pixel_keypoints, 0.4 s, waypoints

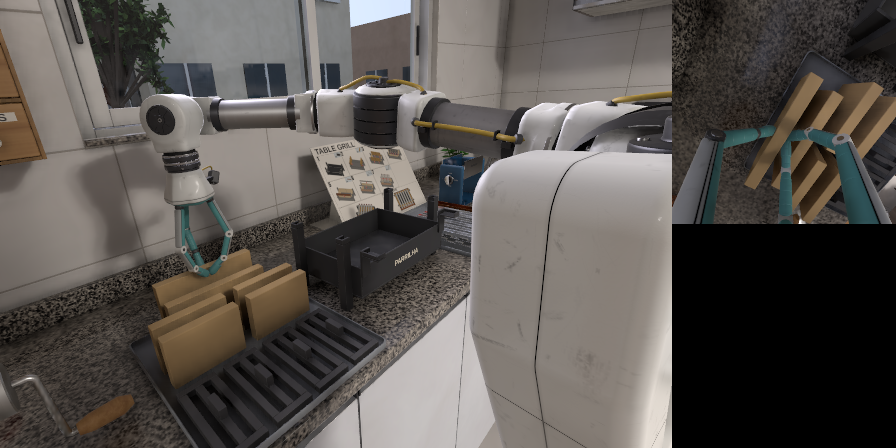R -256 92 690, 7 93 35, 70 20 -68, 12, tips 0 -20 199, 6 7 196, -5 7 196. Base. Camera 421, -7 -93 -35

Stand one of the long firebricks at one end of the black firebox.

R369392468378484462385486478t500521493i487489493m513489493 B500501500
